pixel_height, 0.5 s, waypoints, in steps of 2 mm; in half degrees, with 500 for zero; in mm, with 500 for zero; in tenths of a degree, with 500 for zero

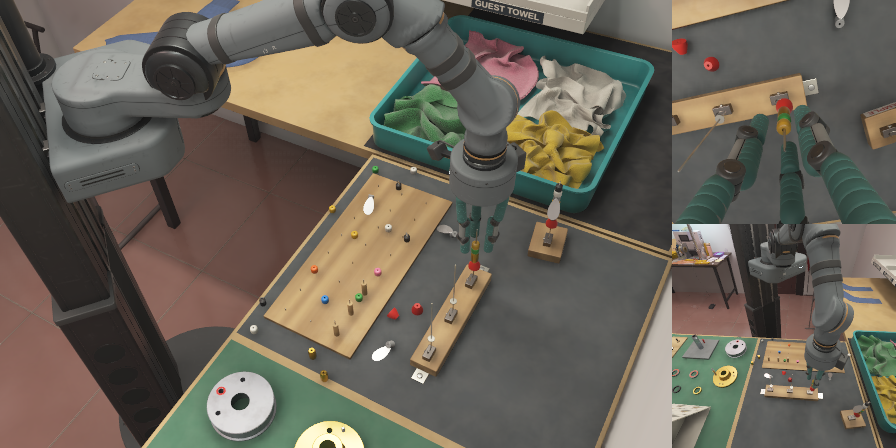R 154 973 796, 0 100 0, 2 0 100, 29. Base. Camera 1908, -7 75 66, 100 9 0

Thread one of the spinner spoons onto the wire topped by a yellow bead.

R465219462500511500500 B500500500
